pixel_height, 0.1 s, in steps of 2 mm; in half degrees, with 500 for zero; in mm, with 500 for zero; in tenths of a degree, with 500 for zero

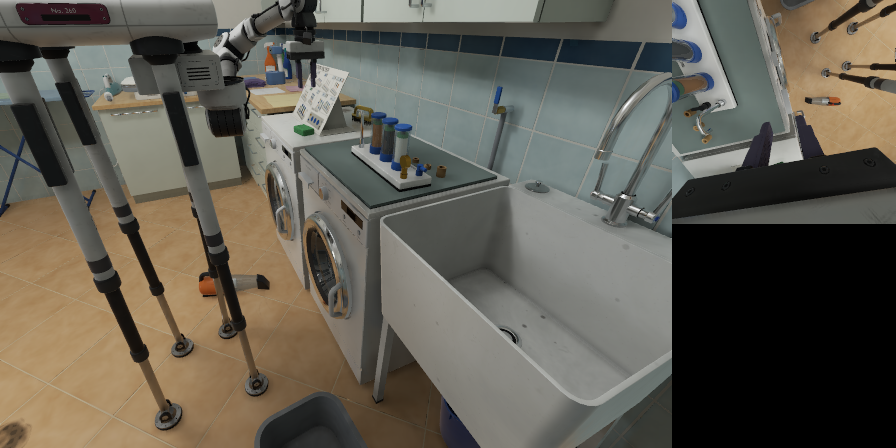R -97 172 1135, -1 100 1, -92 0 -39, 33. Base. Camera 1307, 0 53 85, 100 1 0

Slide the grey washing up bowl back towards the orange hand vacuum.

R305082568500500500500 B445501511
